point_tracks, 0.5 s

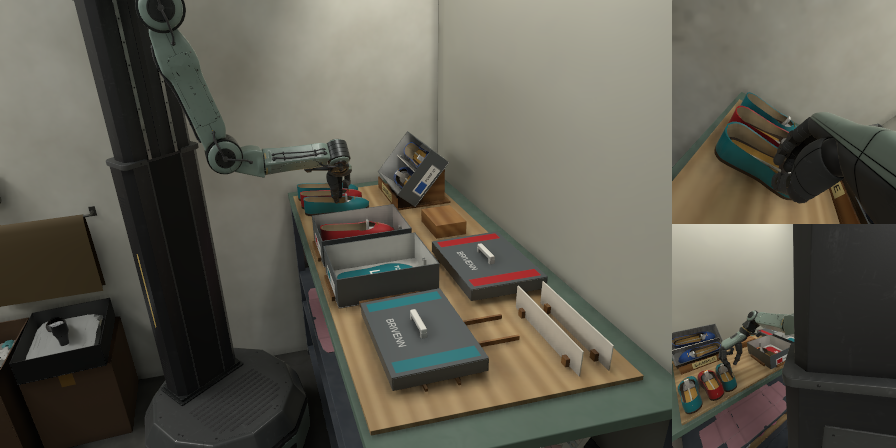R 2 -98 1858, 6 82 57, 4 -57 82, 11, tips 20 41 148, 31 71 150, 9 72 150, -13 49 80. Base. Camera 767, -7 -91 -41
0: (333.7, 164.8, 1.790)
1: (335.5, 197.5, 1.845)
2: (335.9, 192.7, 1.871)
3: (0.020, 0.041, 0.148)
4: (0.031, 0.071, 0.150)
5: (0.009, 0.072, 0.150)
6: (-0.013, 0.049, 0.080)
base: (0.000, 0.000, 0.000)

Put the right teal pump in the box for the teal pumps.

0: (332.9, 168.3, 1.803)
1: (335.1, 200.6, 1.859)
2: (335.5, 195.7, 1.885)
3: (0.020, 0.040, 0.148)
